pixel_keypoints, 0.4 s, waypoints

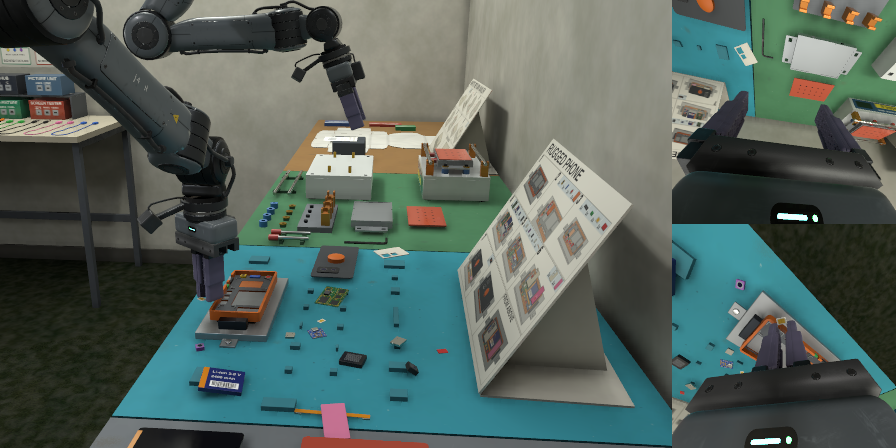R -197 104 966, -1 95 31, -75 -21 62, 12. L 46 -226 1331, 34 90 27, 7 -31 95, 94. Base. Camera 458, 1 -95 -31

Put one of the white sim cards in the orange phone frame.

R386481528391591524390582529 L502262500521337500519349500
